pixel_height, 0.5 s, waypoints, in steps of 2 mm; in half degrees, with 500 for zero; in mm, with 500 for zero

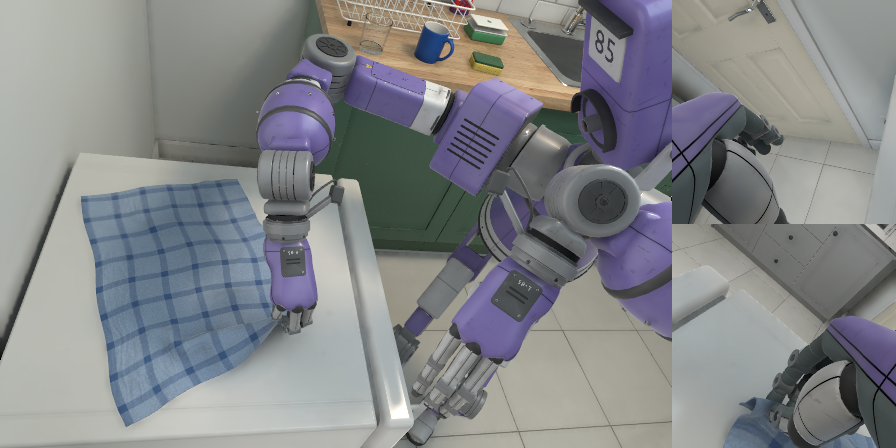R 71 613 384, 0 100 1, 27 1 -96, 0, tips 18 47 121, 24 58 125, 6 55 124, -10 43 55. L 235 441 251, 0 100 0, 61 0 79, 96, tips 15 12 123, 21 -106 124, 4 -106 125, -13 -107 122. Camera 1510, 17 71 69, 97 -23 0

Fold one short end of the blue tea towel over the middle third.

R289310451500500500500t500513495i498489497m499493497r500499501 L448354534
